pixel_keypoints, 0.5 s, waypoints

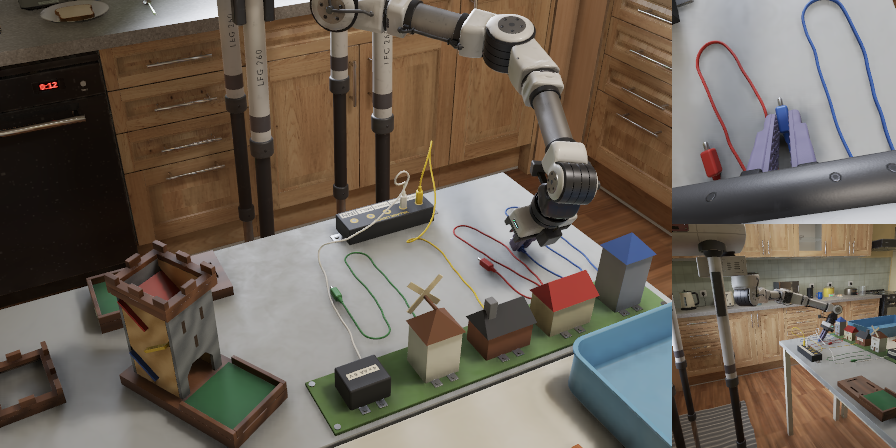R 348 34 1411, -16 45 88, 93 -23 29, 12. Base. Camera 843, -2 -83 -56

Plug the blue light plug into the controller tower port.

R691412468670478466678472464 B500500500
